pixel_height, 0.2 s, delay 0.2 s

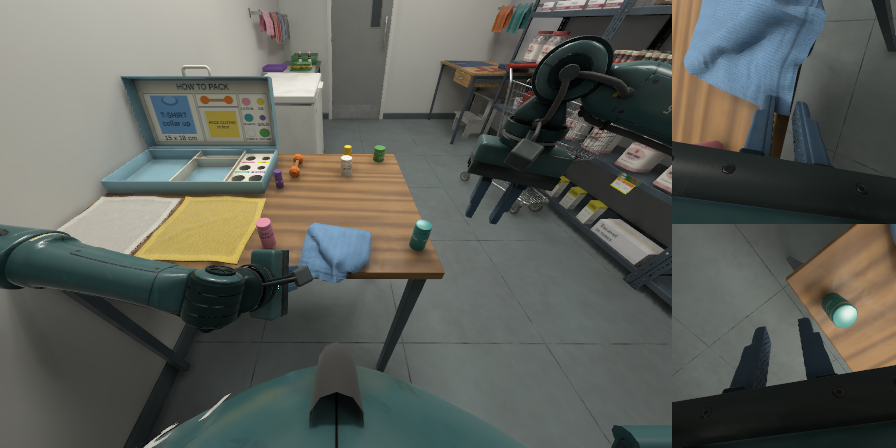R 260 249 307, -5 100 -2, -91 -4 41, 28. L -81 398 279, 34 69 63, 0 67 -74, 18. Base. Head 0 42. Camera 408, 0 67 74, 100 0 0

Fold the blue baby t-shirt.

R482212159 L297274015500500500486 B500500500
